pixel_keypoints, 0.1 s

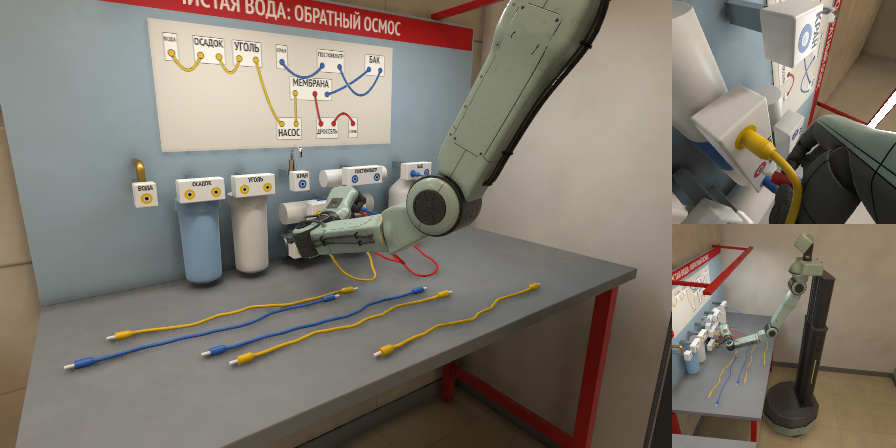R 54 -35 1126, 50 22 84, 11 -98 19, 1, tips 21 41 128, 25 69 130, 8 54 76, -13 52 67. Base. Camera 396, -1 -97 -24

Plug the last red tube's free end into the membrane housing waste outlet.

R496462503517484503517477502t504512495i502488493m500499501r500500500 B500500500
